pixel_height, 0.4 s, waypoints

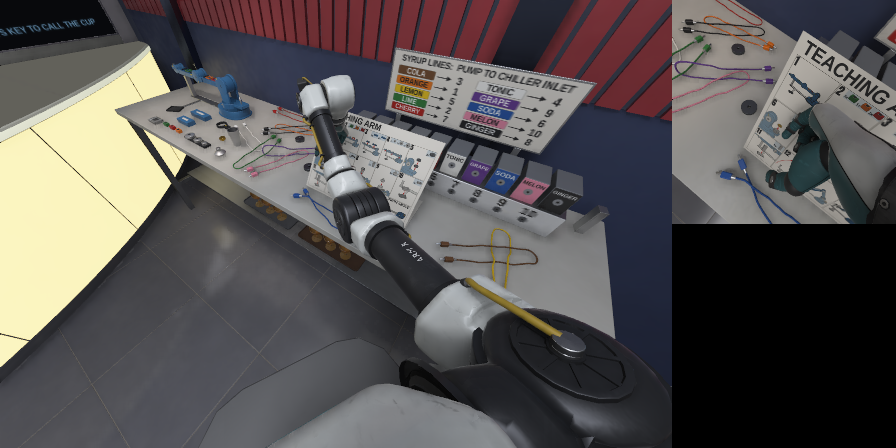R -43 410 670, -38 92 -8, 35 22 91, 32, tips 15 14 124, 15 79 126, 7 43 74, -10 41 66, -22 39 60. Base. Head -25 48. Camera 600, 1 77 64, 100 -1 0

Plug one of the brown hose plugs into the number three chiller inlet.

R359111307490522508500t500500500i500500500m500500500r500500500l500500500 B500500500
